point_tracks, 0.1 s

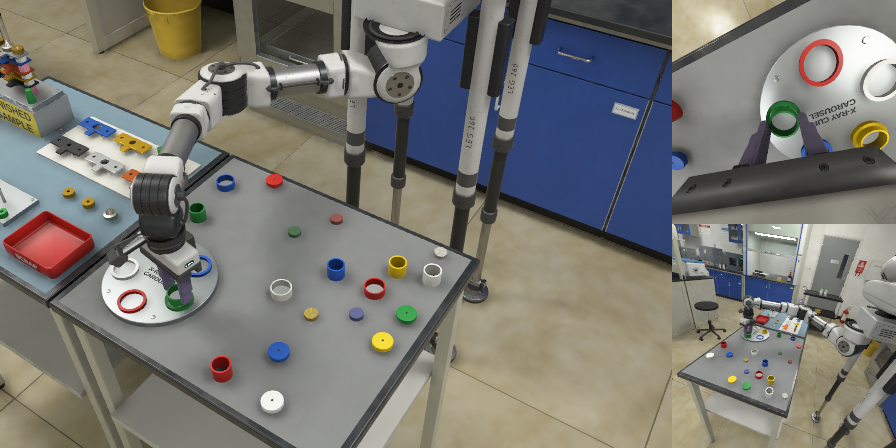R -282 117 1233, -1 73 68, -74 -46 49, 39. Base. Camera 972, 0 -73 -69
0: (165.6, 240.7, 1.151)
1: (187.0, 297.3, 1.218)
2: (166.3, 280.4, 1.247)
base: (0.000, 0.000, 0.000)

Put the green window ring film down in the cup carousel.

0: (165.9, 241.9, 1.153)
1: (186.6, 297.8, 1.221)
2: (167.2, 282.0, 1.248)
